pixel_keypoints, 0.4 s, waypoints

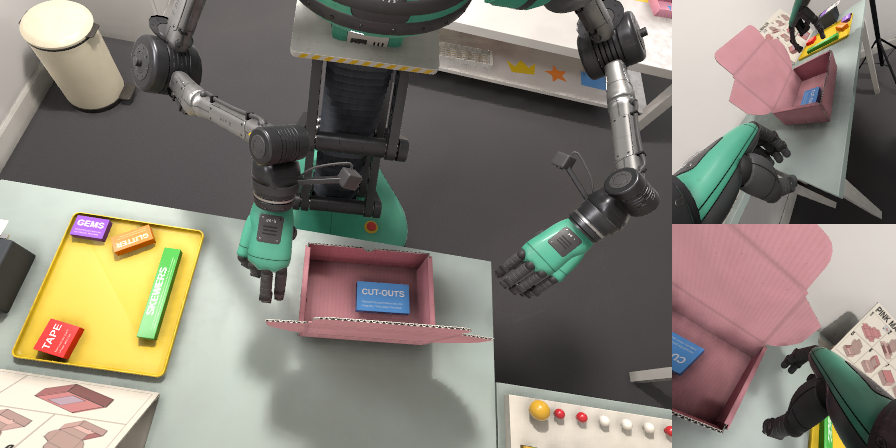R -94 72 678, -11 42 90, -12 89 -44, 77, tips 15 0 124, 24 93 125, 6 92 125, -10 40 66, -22 39 59. L 317 82 744, -21 49 85, 78 -44 45, 26, tips 15 -26 125, 21 -68 125, 4 -67 126, -12 -67 121, -27 -70 109. Base. Camera 1524, 10 -42 -90

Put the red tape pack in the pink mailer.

R313546451347544460324631457t500500500i500501500m500500500r500500500l500500500 L716521500681556502664577498t500499500i500500500m500499500r500500500l500499500
